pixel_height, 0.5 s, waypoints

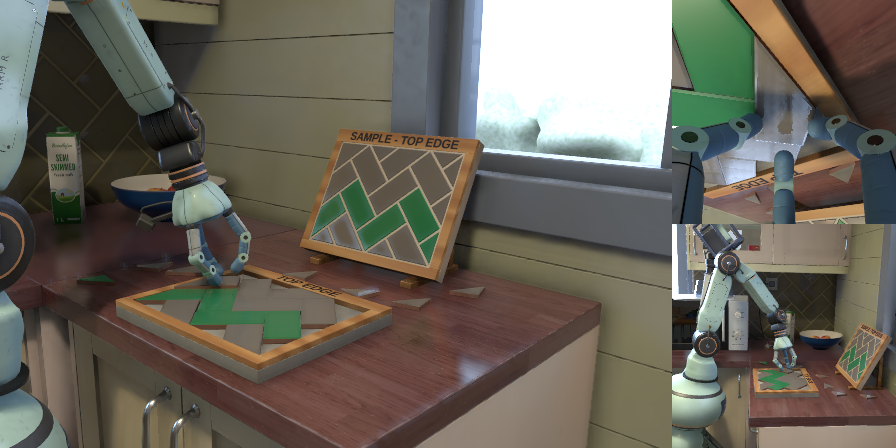R -181 309 1006, 31 95 -1, 32 -10 94, 36, tips 0 -30 147, 23 18 146, -17 10 143. Base. Camera 359, 0 22 98, 100 -1 0

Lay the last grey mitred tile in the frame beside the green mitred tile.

R223265057500497500529t500488500i513502500m481511503 B500500500
